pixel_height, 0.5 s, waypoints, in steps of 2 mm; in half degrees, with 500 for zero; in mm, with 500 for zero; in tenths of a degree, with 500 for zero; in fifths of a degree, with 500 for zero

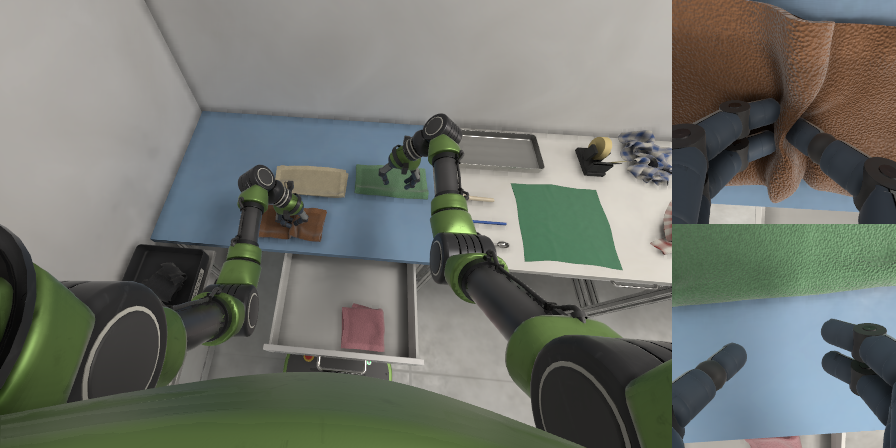R 196 780 546, -1 100 0, 99 1 -10, 48, tips 0 -33 145, 12 32 147, -12 32 147. L -142 872 447, 0 100 0, 99 0 -10, 3, tips 0 9 143, 12 -11 146, -12 -11 145. Base. Head 6 63. Camera 1692, 0 89 45, 100 0 0

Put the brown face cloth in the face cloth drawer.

R396181456500500500501t500500500i500500500m500500500 L291217428500500500497t500473484i500524488m500522489 B500500500 E501500
